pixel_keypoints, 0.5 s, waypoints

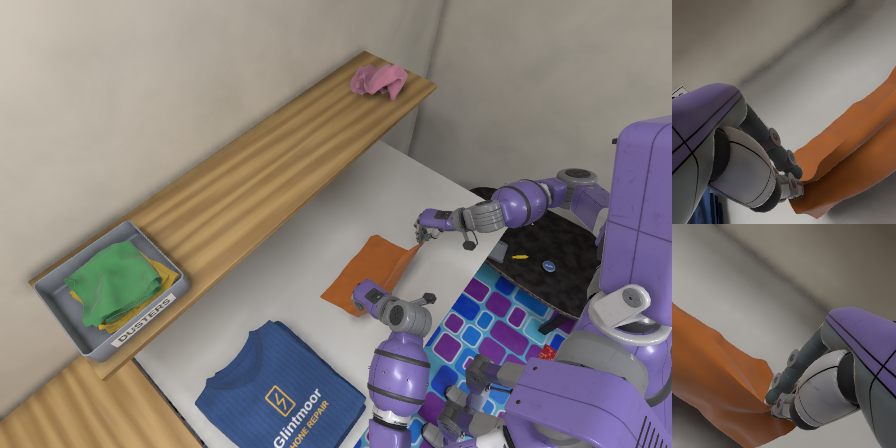R 255 43 1054, -13 54 83, -84 -51 20, 0, tips 13 44 124, 22 50 125, 3 51 126, -12 47 122. L 87 206 945, -4 46 89, 66 68 -32, 0, tips 17 -38 125, 22 -51 126, 5 -38 121, -12 -47 121. Base. Camera 1826, 0 -56 -83

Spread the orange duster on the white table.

R609511520598545517589538519t508540475i497476486m503484491 L549620523545641520540633520t505458474i496529485m501504497r500500500 B500500500
